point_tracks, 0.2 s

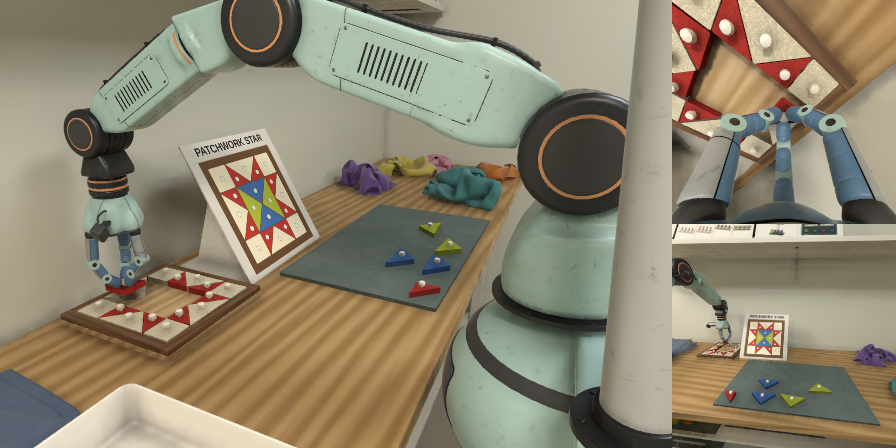R -369 92 810, 0 94 33, -95 -10 28, 7, tips 0 -12 146, 10 5 146, -11 5 146. Base. Camera 419, 1 -95 -33
0: (111.7, 210.3, 0.770)
1: (129.0, 277.2, 0.806)
2: (115.9, 275.1, 0.814)
3: (0.000, -0.012, 0.146)
4: (0.010, 0.005, 0.146)
5: (-0.011, 0.005, 0.146)
base: (0.000, 0.000, 0.000)

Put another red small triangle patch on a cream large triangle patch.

0: (111.5, 213.5, 0.769)
1: (127.0, 280.1, 0.807)
2: (117.4, 278.6, 0.812)
3: (0.000, -0.007, 0.144)
4: (0.003, 0.001, 0.143)
5: (-0.005, 0.002, 0.143)
